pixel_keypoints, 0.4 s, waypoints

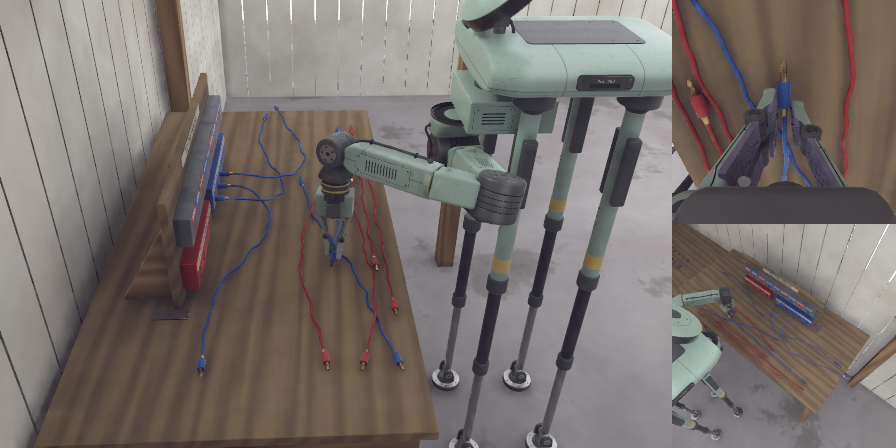R -5 57 1527, -3 89 45, -99 -7 8, 12. Base. Camera 938, 1 -83 -56

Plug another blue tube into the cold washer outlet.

R475413561476481557469478560
